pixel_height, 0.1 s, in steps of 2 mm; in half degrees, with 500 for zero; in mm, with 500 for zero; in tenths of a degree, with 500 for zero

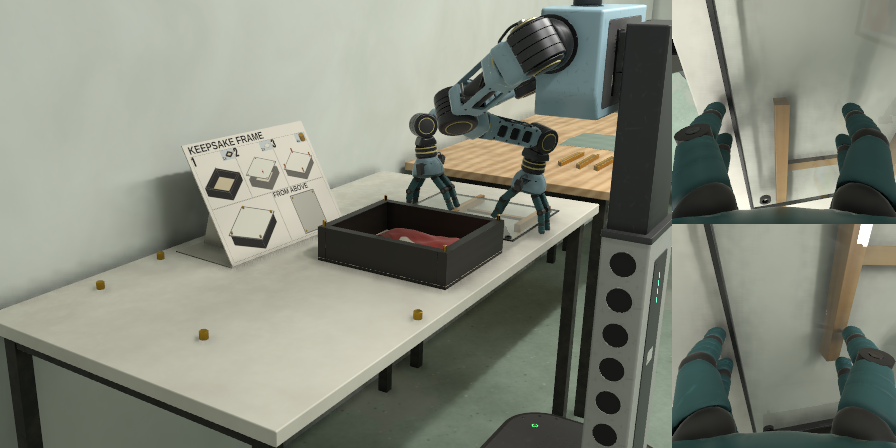R 266 618 2187, 13 99 -10, 81 -16 -56, 112, tips 18 -66 131, 19 66 131, -19 66 131, -19 -66 131. L 481 616 2039, -13 99 9, -81 -16 56, 112, tips 19 66 131, 19 -66 131, -19 -66 131, -19 66 131. Base. Camera 1446, 0 30 96, 100 0 0

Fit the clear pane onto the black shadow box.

R430204414500500500500t500500500i500500500m500500501r500500500 L519219415500500500500t500500500i500500500m500500500r500500500 B500500500
